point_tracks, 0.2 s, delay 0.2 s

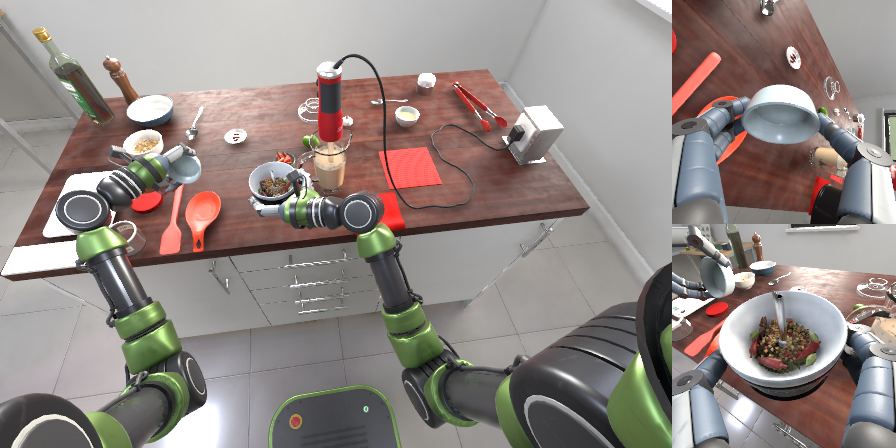R -136 -80 703, -58 -42 70, 79 -52 34, 99, tips 0 -58 145, 12 58 147, -12 58 147. L -364 -137 730, 15 -32 94, 64 -69 -34, 65, tips 0 39 145, 12 -42 146, -12 -44 147. Base. Head -9 56. Camera 697, 0 -56 -83
0: (302.2, 208.0, 0.619)
1: (252.9, 200.7, 0.683)
2: (297.2, 175.8, 0.724)
3: (0.000, -0.058, 0.145)
4: (0.012, 0.058, 0.147)
5: (-0.012, 0.058, 0.147)
10: (144.9, 173.6, 0.618)
11: (190.4, 151.5, 0.716)
12: (173.3, 178.4, 0.745)
13: (0.000, 0.039, 0.145)
14: (0.012, -0.042, 0.146)
15: (-0.012, -0.044, 0.147)
base: (0.000, 0.000, 0.000)
head: (-0.149, 0.979)

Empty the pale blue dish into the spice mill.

0: (302.5, 207.8, 0.619)
1: (256.3, 198.8, 0.686)
2: (295.2, 177.2, 0.722)
3: (0.000, -0.030, 0.144)
4: (0.012, 0.032, 0.147)
5: (-0.012, 0.036, 0.148)
10: (164.7, 171.0, 0.628)
11: (209.3, 168.3, 0.742)
12: (193.4, 192.1, 0.749)
13: (0.000, 0.013, 0.138)
14: (0.012, -0.019, 0.143)
15: (-0.012, -0.020, 0.144)
